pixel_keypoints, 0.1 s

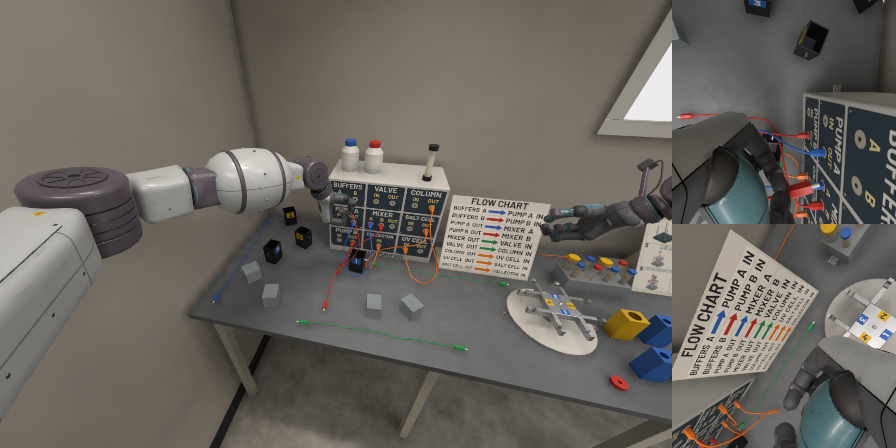R 572 0 683, -91 3 42, 35 61 71, 7, tips 24 39 133, 26 78 136, 8 55 93. L 58 -42 863, 84 10 53, 40 -78 -49, 0, tips 24 -48 133, 28 -65 136, 9 -54 88. Base. Camera 1537, 0 -82 -58

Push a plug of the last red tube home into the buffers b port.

R762497501705495505703502496t500499500i500500500m500499500 L490472533521474519517485524t501496498i501504498m500500500 B500500500
